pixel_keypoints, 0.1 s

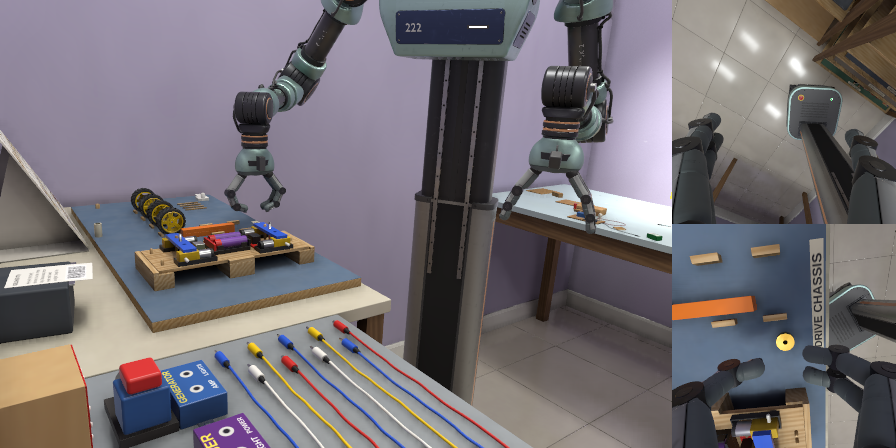R -187 -30 1212, -3 96 27, 86 -11 49, 35, tips 0 -27 130, 12 25 131, -12 26 131. L 389 -11 963, -4 96 26, -89 -15 42, 126, tips 0 75 145, 12 -74 147, -12 -74 147. Base. Camera 379, 4 -96 -27

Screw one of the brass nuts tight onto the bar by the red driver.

R418414506409492507429489504t500500500i500500500m500501500 L718393499 B500500500
